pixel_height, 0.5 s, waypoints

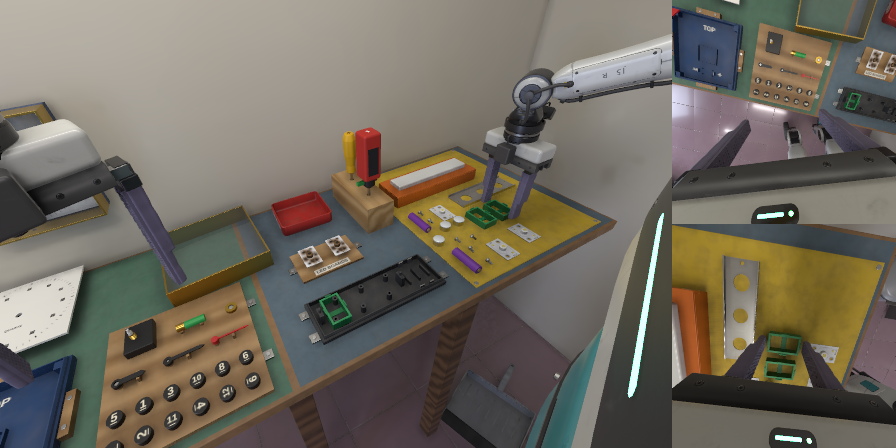R 351 446 595, 0 100 0, 44 0 -90, 68. L -243 231 177, 0 100 0, 67 0 75, 128. Base. Camera 474, -5 62 78, 100 9 0

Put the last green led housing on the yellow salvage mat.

R500200039500500500506 L104312243
